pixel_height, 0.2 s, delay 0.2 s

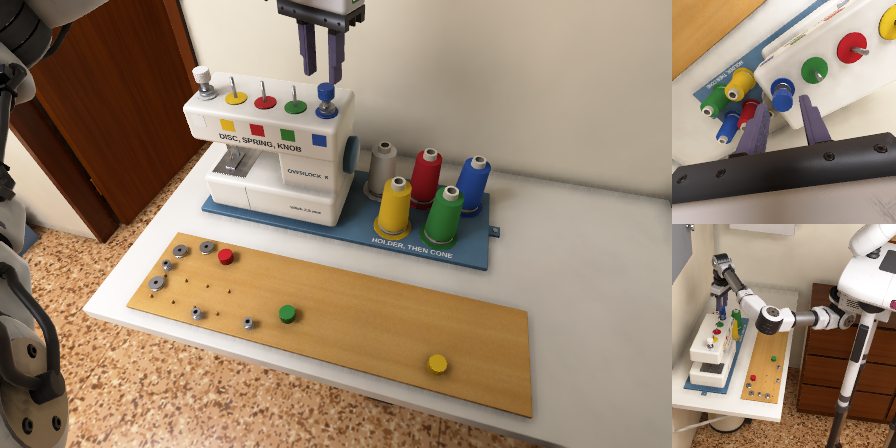R -24 279 540, 0 100 0, -82 0 57, 36. Base. Camera 588, -1 76 65, 100 1 0

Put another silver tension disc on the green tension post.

R268065331500482500500 B500500500
